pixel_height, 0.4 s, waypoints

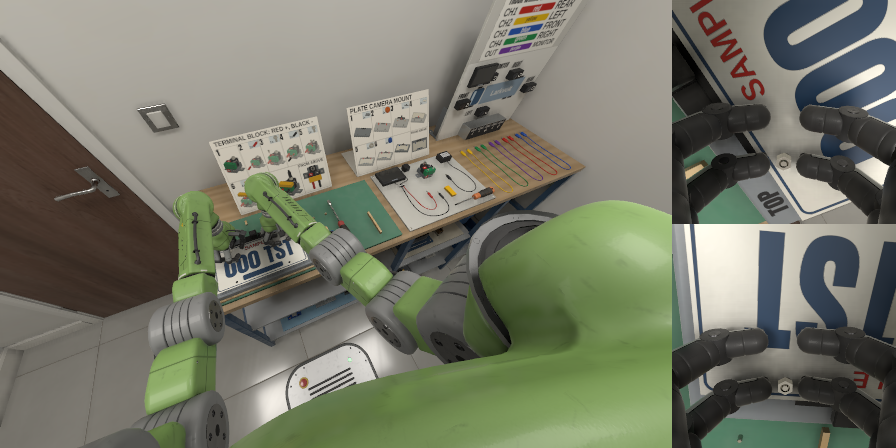R -197 712 423, 4 100 -8, -87 -1 -49, 17, tips 19 -17 131, 18 16 131, -18 17 131, -18 -17 131. L -352 712 367, 9 100 -1, -10 0 -99, 17, tips 18 17 130, 18 -16 130, -18 -17 130, -18 17 130. Base. Camera 767, 0 82 57, 100 0 0

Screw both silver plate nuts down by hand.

R284235055500392500499t500500500i500500500m500500500r500499500 L235247055500392500499t500500500i500500500m500500500r500499500 B500500500
